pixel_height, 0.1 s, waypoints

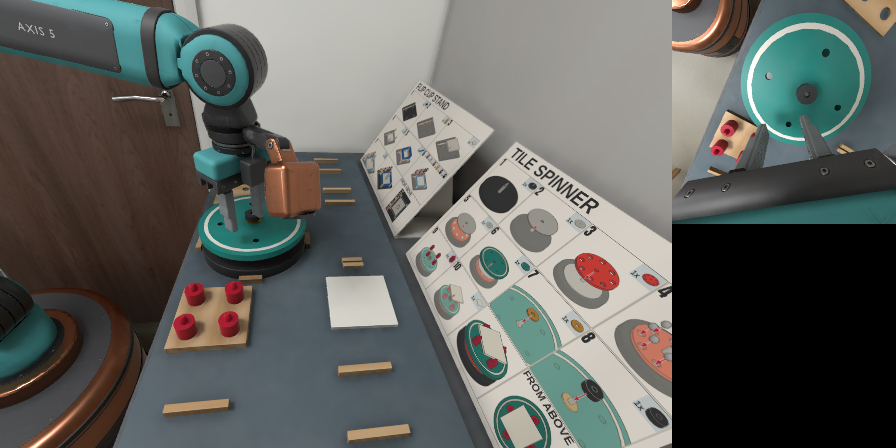R -127 303 422, 0 100 0, 61 0 80, 44. Base. Camera 422, 4 59 81, 100 -7 0

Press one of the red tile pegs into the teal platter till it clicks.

R238236108500449499500 B500500500
